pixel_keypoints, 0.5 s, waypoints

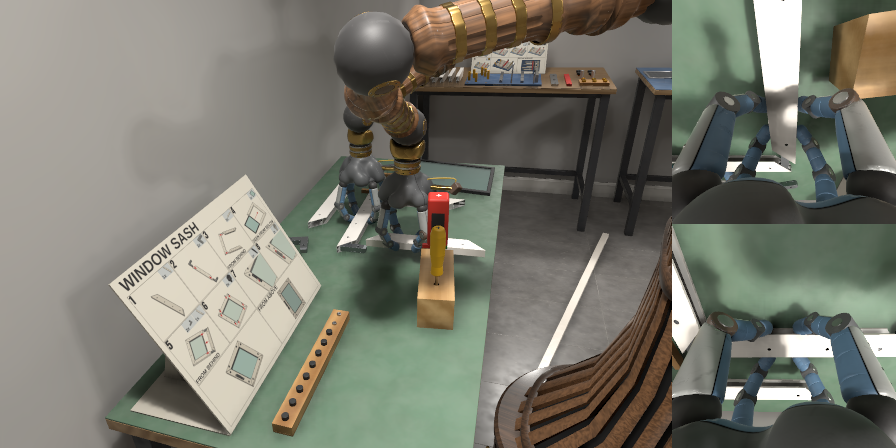R 78 -26 1422, 6 89 46, -89 26 -38, 52, tips 0 -36 177, 34 -3 177, -2 36 177, -35 3 177. L 171 39 1219, 6 89 46, 46 38 -80, 50, tips 0 35 178, 35 -4 178, 3 -34 178, -34 3 177. Base. Camera 653, -6 -89 -46

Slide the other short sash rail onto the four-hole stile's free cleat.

R526427500535482498518489502t499512495i484514492m514485493r517485492 L570457501576531506563518496t501487494i480515490m486519491r514487494 B500500500
